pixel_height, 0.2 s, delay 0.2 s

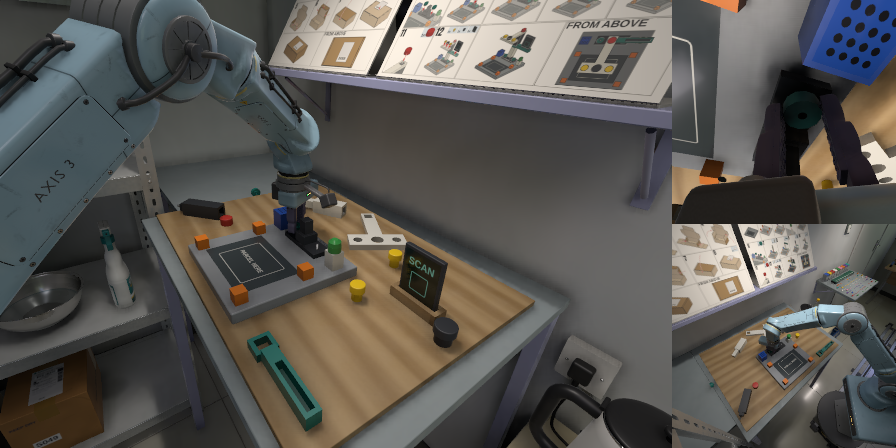R -77 327 641, -1 100 0, 40 1 92, 26. Camera 392, 2 44 90, 100 -5 0

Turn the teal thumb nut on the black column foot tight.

R290222065500606499497
